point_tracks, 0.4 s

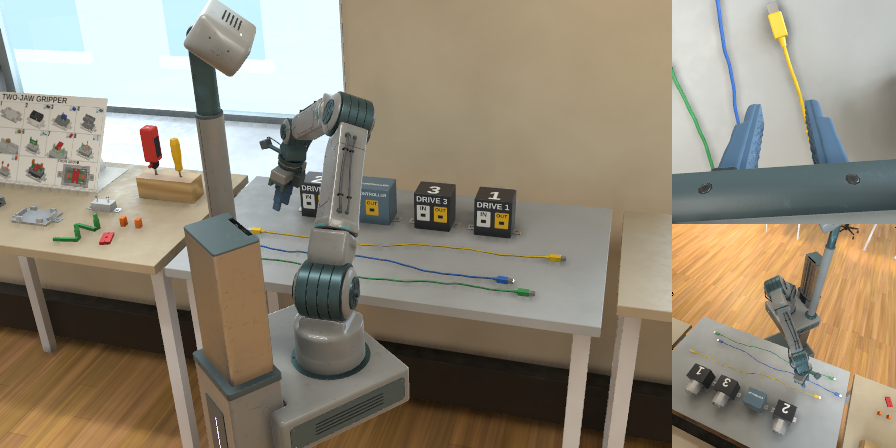R -148 -57 2203, -22 79 57, 48 -42 77, 33. Base. Camera 1917, -5 -89 -46
0: (288.6, 164.8, 2.135)
1: (275.0, 205.8, 2.182)
2: (285.5, 198.0, 2.223)
base: (0.000, 0.000, 0.000)

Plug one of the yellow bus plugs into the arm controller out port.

0: (277.7, 167.3, 2.172)
1: (263.6, 208.3, 2.213)
2: (270.6, 200.0, 2.258)
base: (0.000, 0.000, 0.001)
